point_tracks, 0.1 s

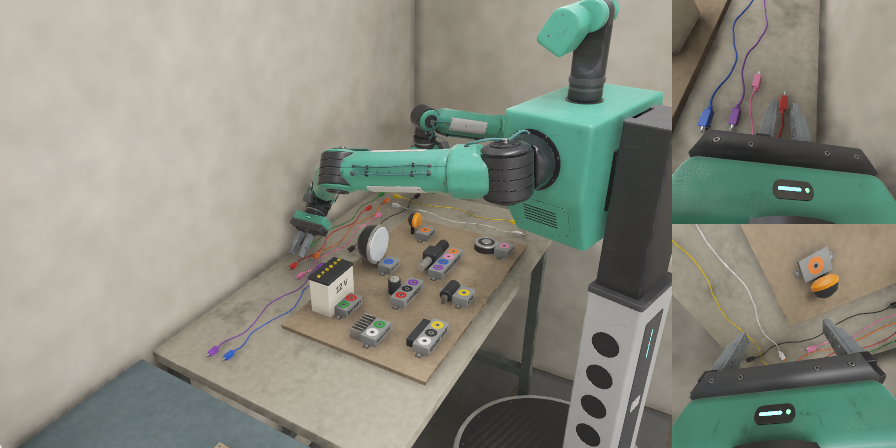R 280 -135 1829, 6 89 46, -76 34 -56, 110. L -113 83 1707, -39 88 -26, -83 -21 52, 20. Base. Camera 1740, -6 -89 -46
0: (423.7, 144.8, 1.774)
1: (436.7, 174.7, 1.865)
2: (409.3, 186.9, 1.793)
10: (313.0, 215.5, 1.739)
11: (291.4, 249.4, 1.718)
12: (302.2, 252.6, 1.697)
base: (0.000, 0.000, 0.000)

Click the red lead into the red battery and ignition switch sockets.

0: (423.6, 144.8, 1.774)
1: (436.6, 174.7, 1.865)
2: (409.2, 186.9, 1.792)
10: (309.5, 222.1, 1.733)
11: (287.9, 256.3, 1.711)
12: (298.7, 259.6, 1.691)
